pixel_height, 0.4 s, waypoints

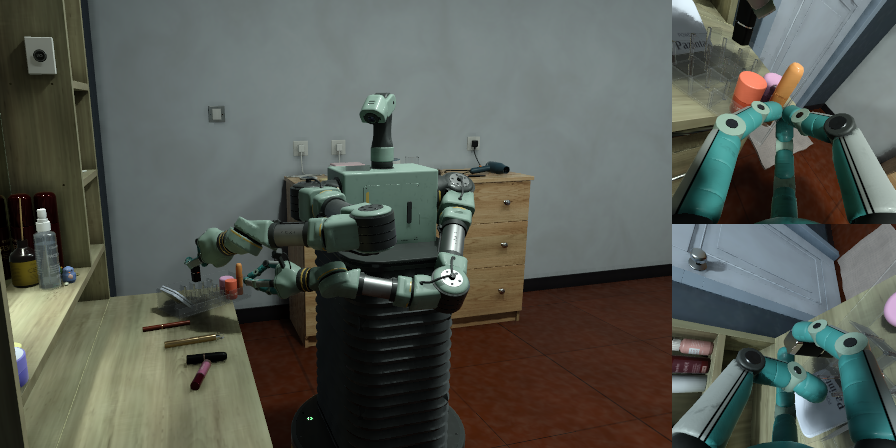R -359 367 1323, -69 35 63, 24 94 -26, 26, tips 0 28 102, 17 8 147, -13 10 147. L -222 442 1352, -90 13 41, 13 -83 54, 2, tips 0 7 146, 10 -5 148, -8 -4 148. Camera 488, 0 21 98, 100 1 0

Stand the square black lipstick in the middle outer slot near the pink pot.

R194258111500500500484t500500500i488498496m513497494 L251278046500499499498t500496498i488507493m508499497
